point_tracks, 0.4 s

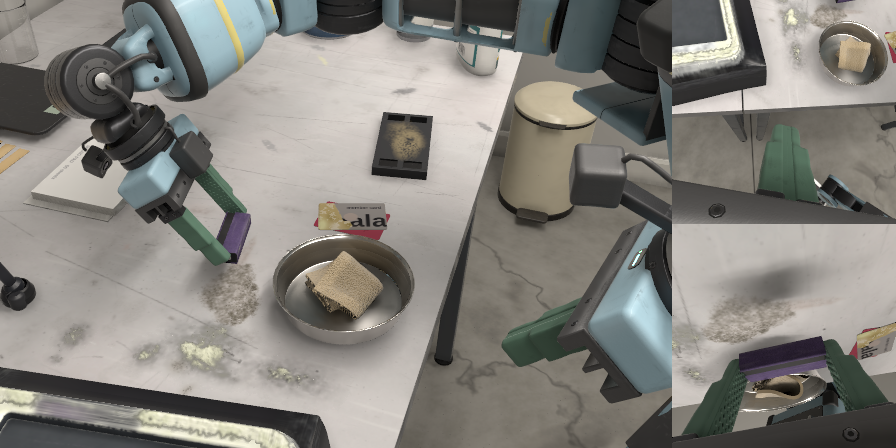R -121 7 794, 55 68 48, 14 -65 75, 65. L 126 79 478, -51 39 77, 57 -51 64, 0. Camera 567, 1 -78 -63
0: (150.1, 149.2, 0.737)
1: (213.9, 255.4, 0.762)
2: (233.9, 204.8, 0.826)
10: (686.1, 283.6, 0.386)
11: (532.2, 333.7, 0.484)
12: (519.9, 352.5, 0.472)

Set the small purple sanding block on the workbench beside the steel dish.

0: (151.6, 182.8, 0.764)
1: (215.2, 281.9, 0.791)
2: (232.1, 235.0, 0.851)
10: (685.7, 283.3, 0.386)
11: (532.0, 333.6, 0.484)
12: (519.7, 352.4, 0.472)
